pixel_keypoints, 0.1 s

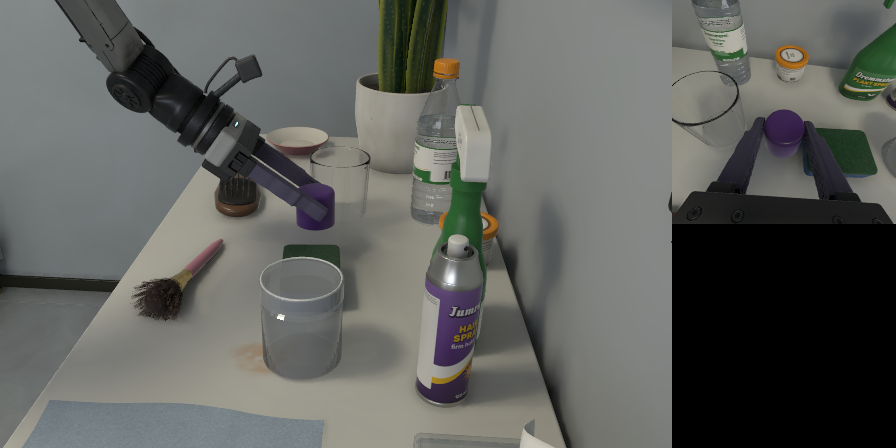R -23 -29 760, 80 54 26, -1 45 -89, 46. Camera 388, 1 -89 -45

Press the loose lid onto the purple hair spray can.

R393326449482406447479437450
